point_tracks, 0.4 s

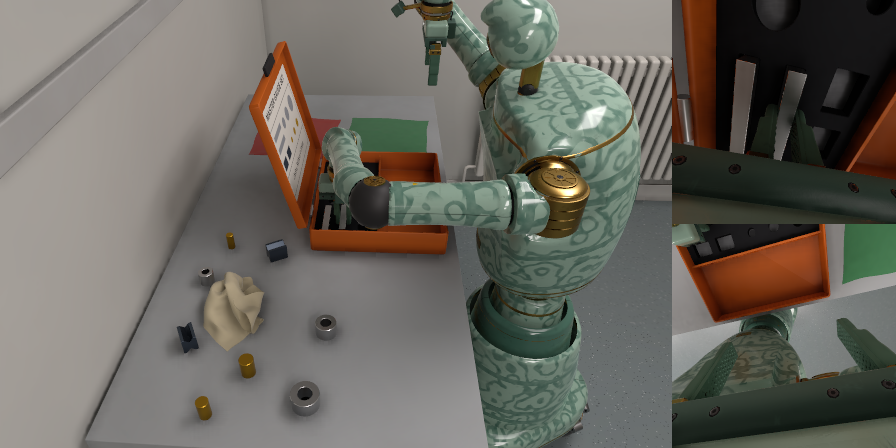R 223 -362 1237, 3 78 62, 8 -62 78, 110. L 19 -14 1326, 3 78 62, 100 3 -8, 16. Base. Camera 861, -2 -78 -62
0: (434.7, 16.0, 1.162)
1: (431.9, 79.9, 1.187)
2: (428.3, 58.0, 1.288)
10: (341.6, 177.5, 1.252)
11: (349.5, 217.6, 1.325)
12: (335.3, 217.3, 1.327)
base: (0.000, 0.000, 0.000)

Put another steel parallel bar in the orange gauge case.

0: (434.9, 16.0, 1.162)
1: (432.0, 79.9, 1.186)
2: (428.5, 58.0, 1.288)
10: (341.4, 177.3, 1.251)
11: (352.3, 217.6, 1.324)
12: (332.2, 217.0, 1.328)
